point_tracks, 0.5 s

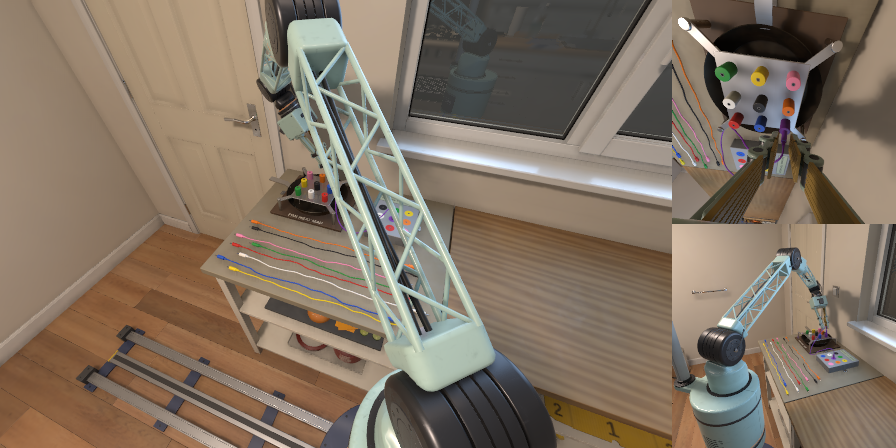R -27 -228 1093, 54 71 45, 35 -67 65, 21. Base. Camera 1560, 0 -71 -71
0: (310.2, 138.6, 1.039)
1: (326.1, 167.5, 1.079)
2: (329.9, 161.9, 1.106)
base: (0.000, 0.000, 0.000)

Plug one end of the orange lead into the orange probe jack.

0: (304.5, 122.0, 0.955)
1: (311.6, 157.1, 1.008)
2: (316.3, 152.3, 1.037)
